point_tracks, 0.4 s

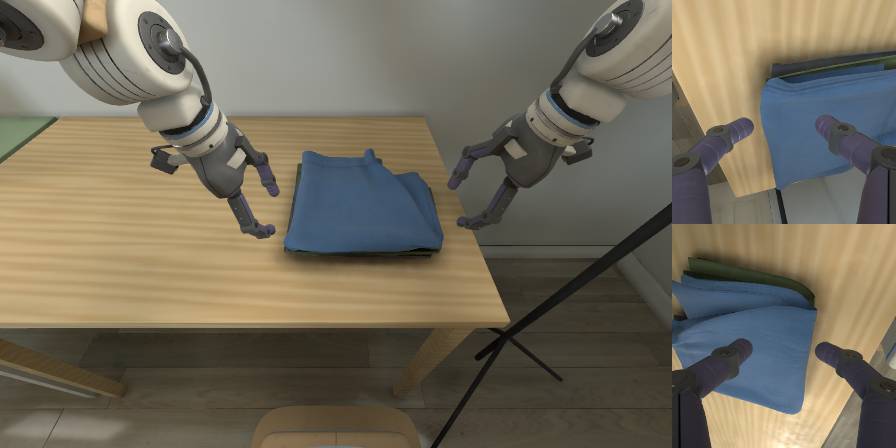R 191 -36 422, -26 46 85, 1 88 -48, 51, tips 0 -34 146, 0 34 147. L -99 -24 413, 26 46 85, -1 -88 47, 50, tips 0 34 146, 0 -33 147. Base. Head 0 49. Camera 1237, 0 -66 -75
0: (525.4, 144.3, 0.321)
1: (454.3, 180.8, 0.439)
2: (464.6, 219.5, 0.405)
3: (0.000, -0.034, 0.146)
4: (0.000, 0.034, 0.147)
10: (219.9, 153.3, 0.311)
11: (271.4, 187.9, 0.430)
12: (266.5, 227.7, 0.396)
13: (0.000, 0.034, 0.146)
14: (0.000, -0.033, 0.147)
base: (0.000, 0.000, 0.000)
head: (0.001, 0.850)

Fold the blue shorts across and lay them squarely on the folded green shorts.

0: (551.1, 117.7, 0.317)
1: (472.5, 164.1, 0.434)
2: (485.1, 200.8, 0.399)
10: (182.3, 128.2, 0.303)
11: (245.2, 173.1, 0.421)
12: (237.4, 211.5, 0.386)
